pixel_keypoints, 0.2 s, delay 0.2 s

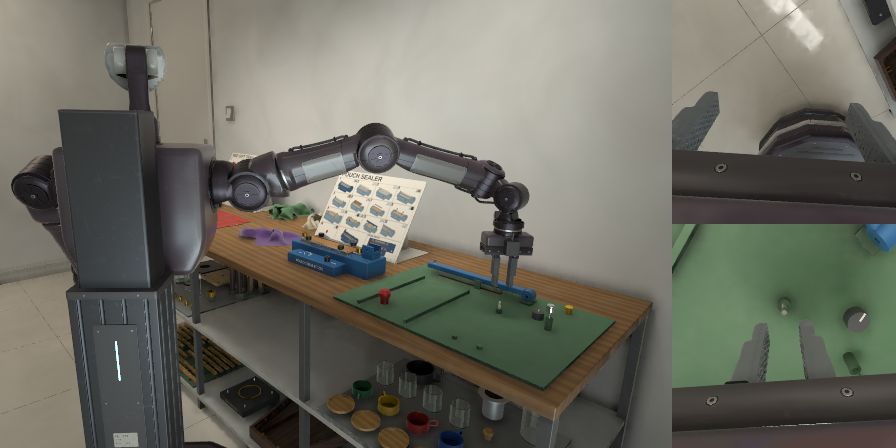R 407 140 1095, -2 97 23, 100 2 0, 26. L -650 217 1564, -2 97 23, 100 0 7, 110. Base. Camera 1237, 2 -97 -23

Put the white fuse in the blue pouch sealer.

R667536508653605509671606509 L312542500334590500296591500
